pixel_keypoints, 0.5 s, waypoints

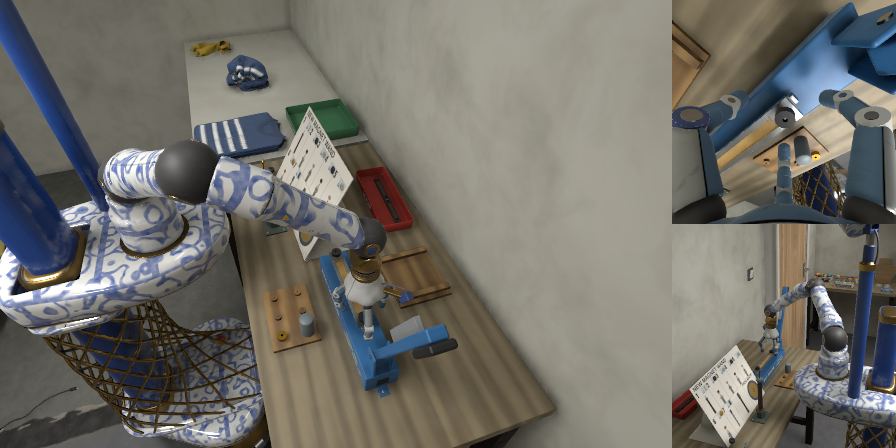R 64 207 903, 3 73 69, -82 41 -40, 89, tips 0 -53 147, 45 26 147, -45 26 147. Base. Camera 1642, -2 -72 -69

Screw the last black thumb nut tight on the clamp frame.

R527573480541599494512651470t500500500i500500500m500500500 B500500500
